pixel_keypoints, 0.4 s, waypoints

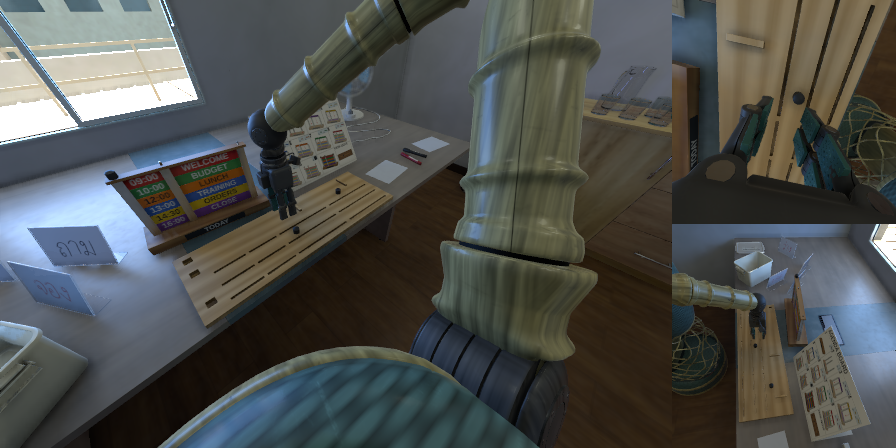R -157 -50 673, -1 72 69, 61 55 -57, 40. Camera 546, 0 -72 -69

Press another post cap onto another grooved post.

R456439558457480550466494553
